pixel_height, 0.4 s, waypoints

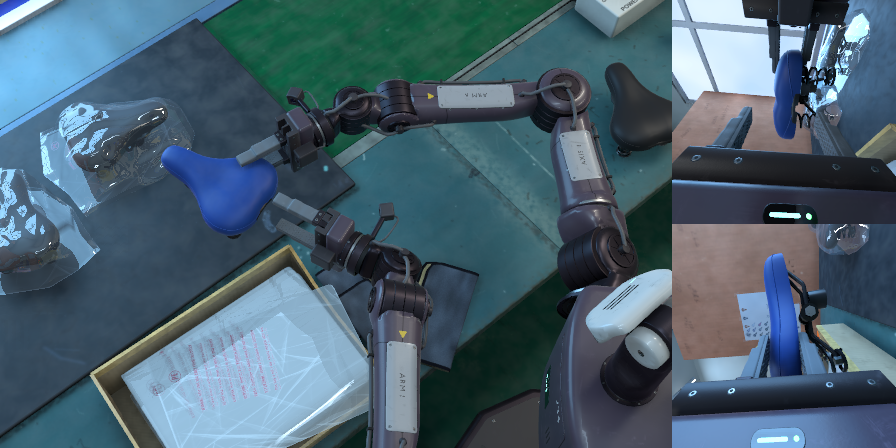R -196 1264 802, -85 0 -52, 0 100 0, 33. L -132 1263 707, -86 -4 51, -4 100 1, 75. Camera 1500, -3 88 48, 100 4 0

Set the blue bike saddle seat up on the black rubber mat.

R246165236499500501490 L245194235500500500500
